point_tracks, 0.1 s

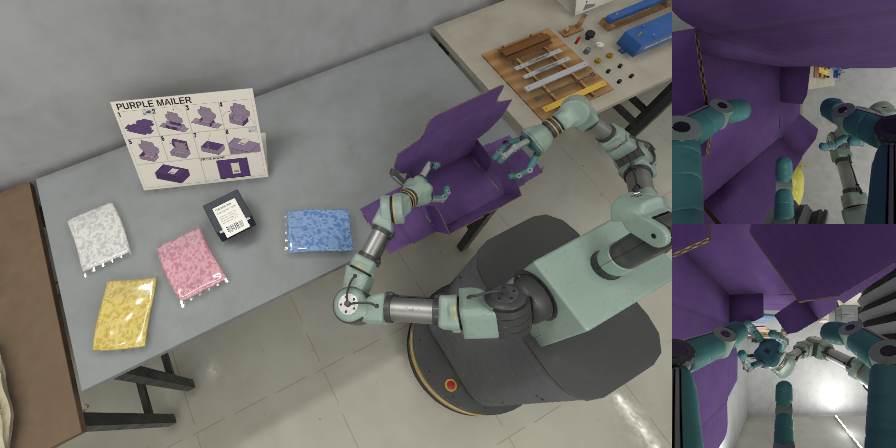R 515 -186 1232, -74 60 30, 19 62 -76, 73, tips 0 -44 147, 38 23 147, -38 22 146. L 306 -139 1240, 64 -42 64, -3 -85 -53, 71, tips 0 44 146, 36 -21 147, -38 -22 147. Base. Camera 1978, 0 -43 -90
0: (537.6, 136.6, 1.196)
1: (495.2, 155.2, 1.267)
2: (510.6, 170.4, 1.196)
3: (0.000, -0.044, 0.147)
4: (0.038, 0.023, 0.147)
5: (-0.038, 0.022, 0.146)
10: (413.9, 192.6, 1.164)
11: (435.6, 164.6, 1.216)
12: (432.5, 191.2, 1.264)
13: (0.000, 0.044, 0.146)
14: (0.036, -0.021, 0.147)
15: (-0.038, -0.022, 0.147)
base: (0.000, 0.000, 0.000)

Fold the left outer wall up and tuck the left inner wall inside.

0: (539.0, 149.0, 1.238)
1: (496.3, 162.1, 1.268)
2: (517.0, 174.2, 1.194)
4: (0.039, 0.023, 0.147)
10: (412.4, 193.7, 1.174)
11: (434.3, 163.4, 1.222)
12: (431.5, 194.9, 1.278)
14: (0.055, -0.039, 0.145)
15: (-0.038, -0.023, 0.147)
